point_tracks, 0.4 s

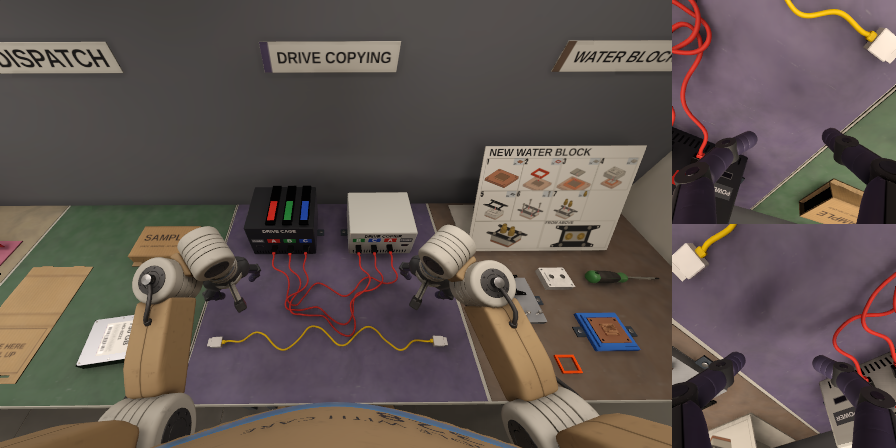R 209 146 639, 12 43 90, -81 -48 34, 63, tips 0 -45 146, 0 35 147. L -235 148 635, -11 43 90, -82 47 -33, 61, tips 0 44 146, 0 -33 147. Base. Head 0 50. Camera 659, 0 -64 -77
0: (430.9, 269.7, 0.531)
1: (436.8, 292.6, 0.625)
2: (405.4, 273.7, 0.653)
3: (0.000, -0.045, 0.146)
4: (0.000, 0.035, 0.147)
10: (224.6, 271.3, 0.527)
11: (221.6, 293.7, 0.622)
12: (253.0, 275.5, 0.648)
13: (0.000, 0.044, 0.146)
14: (0.000, -0.033, 0.147)
base: (0.000, 0.000, 0.000)
head: (0.000, 0.873)

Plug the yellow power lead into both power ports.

0: (435.4, 283.4, 0.518)
1: (436.1, 309.0, 0.606)
2: (418.4, 289.5, 0.634)
3: (0.000, -0.027, 0.146)
4: (0.000, 0.025, 0.147)
10: (217.3, 285.6, 0.514)
11: (219.5, 310.4, 0.603)
12: (238.5, 291.3, 0.630)
13: (0.000, 0.027, 0.146)
14: (0.000, -0.026, 0.147)
